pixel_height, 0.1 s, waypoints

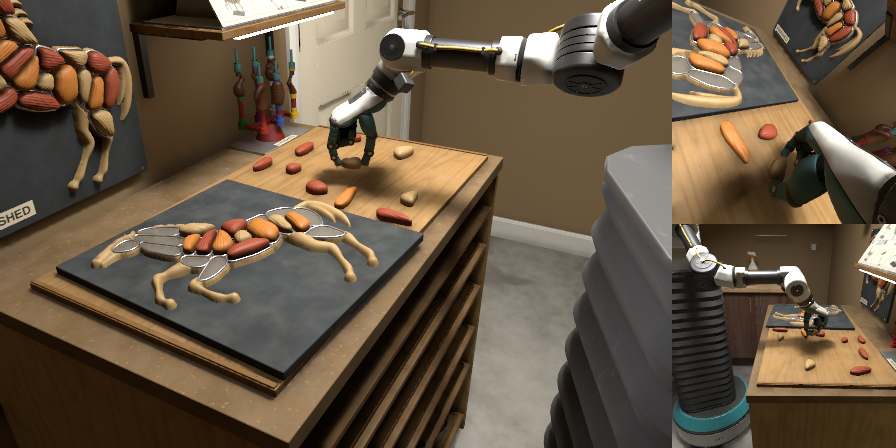R 24 408 1022, 0 100 0, -100 0 -2, 23, tips 15 20 125, 15 72 125, 6 44 67, -10 41 60, -22 41 54. Base. Camera 471, -1 47 88, 100 1 0

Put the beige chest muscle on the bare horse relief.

R326161083500501501484t500505499i501496500m500500500r500500500l500500500 B500500500
